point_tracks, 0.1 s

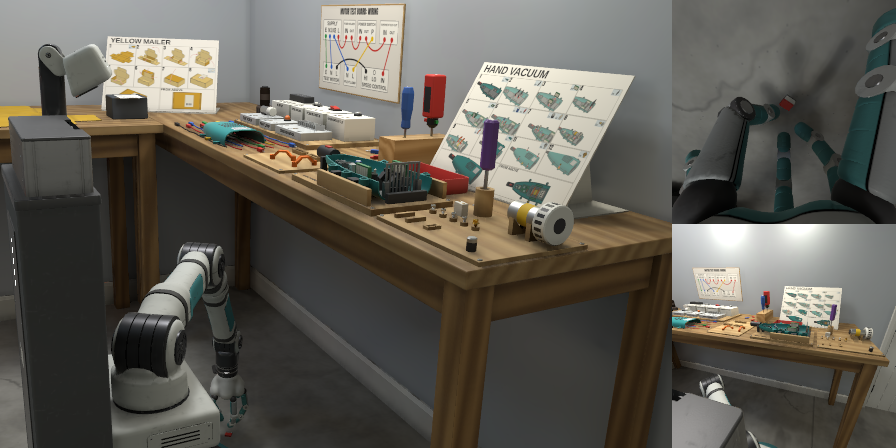R -320 574 2054, -4 96 27, 91 15 -40, 28, tips 0 -22 146, 113 -36 129, 13 18 147, -13 18 147, -113 -36 129. Base. Camera 1179, 4 -96 -27
0: (226.4, 381.2, 2.022)
1: (219.6, 415.7, 2.064)
2: (233.3, 420.0, 2.045)
3: (0.000, -0.022, 0.146)
4: (0.113, -0.036, 0.129)
5: (0.013, 0.018, 0.147)
6: (-0.013, 0.018, 0.147)
7: (-0.113, -0.036, 0.129)
base: (0.000, 0.000, 0.000)

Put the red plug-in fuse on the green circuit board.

0: (226.5, 382.2, 2.022)
1: (219.7, 416.7, 2.064)
2: (233.4, 421.0, 2.045)
4: (0.112, -0.036, 0.129)
5: (0.013, 0.017, 0.147)
7: (-0.112, -0.036, 0.129)
